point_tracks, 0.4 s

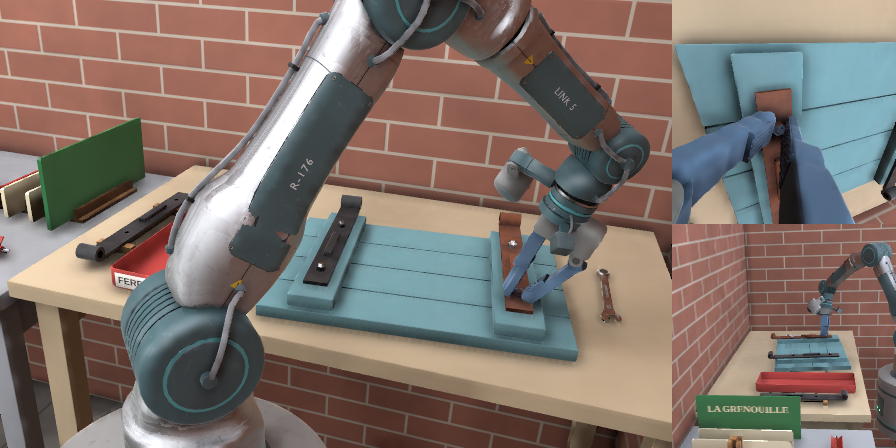R 267 94 948, -32 78 54, -79 -53 30, 12. Base. Camera 518, 4 -91 -41
0: (555.9, 223.3, 0.884)
1: (524.4, 292.5, 0.943)
2: (505.4, 280.4, 0.953)
base: (0.000, 0.000, 0.000)

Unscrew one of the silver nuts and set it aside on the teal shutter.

0: (551.2, 218.5, 0.910)
1: (522.0, 292.3, 0.952)
2: (506.2, 288.6, 0.940)
